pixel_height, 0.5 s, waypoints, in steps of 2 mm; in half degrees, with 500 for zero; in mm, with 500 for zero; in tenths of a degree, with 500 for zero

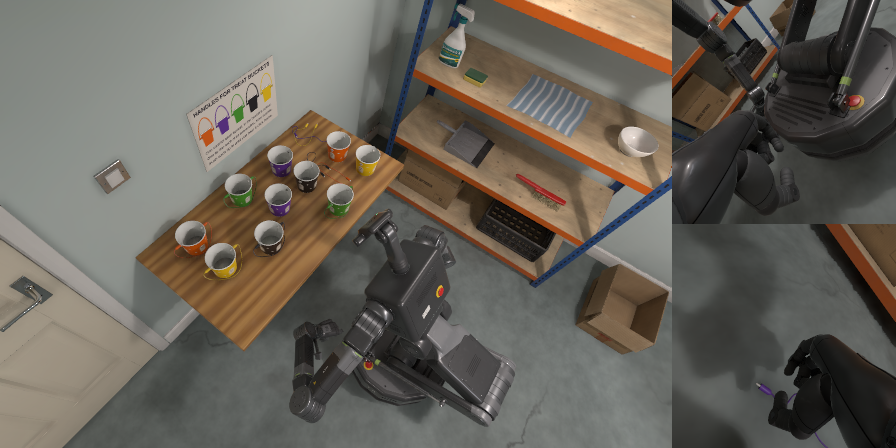R 497 2086 867, -4 99 -12, 16 12 98, 11, tips 17 28 106, 18 66 107, 6 43 74, -10 41 66, -22 39 59. L 92 1727 455, 8 100 3, -92 8 -39, 12, tips 17 -28 106, 17 -66 108, 7 -43 74, -10 -40 66, -21 -39 60. Base. Camera 2143, 6 85 52, 100 -7 0

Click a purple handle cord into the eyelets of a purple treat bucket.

R393287000500503500500t500500500i500501500m500500500r500500499l501500500 L330336208i500499500m500500500r500500500l500500500 B500500500
